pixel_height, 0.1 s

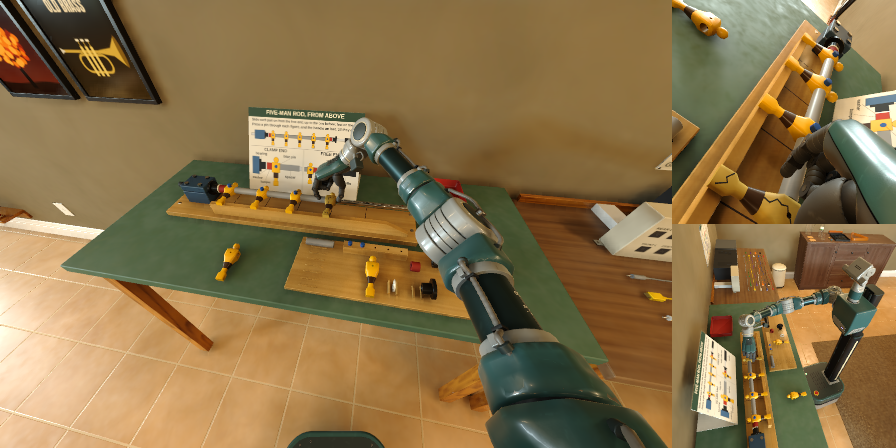R -25 432 558, 0 100 0, -99 0 17, 30, tips 15 16 124, 15 78 125, 6 44 74, -10 40 66, -21 40 59. Base. Head 0 44. Camera 529, 0 70 71, 100 1 0

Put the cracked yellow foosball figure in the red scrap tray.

R328198090500500500497t500503500i500498500m500500500r500500500l500500500 B500500500
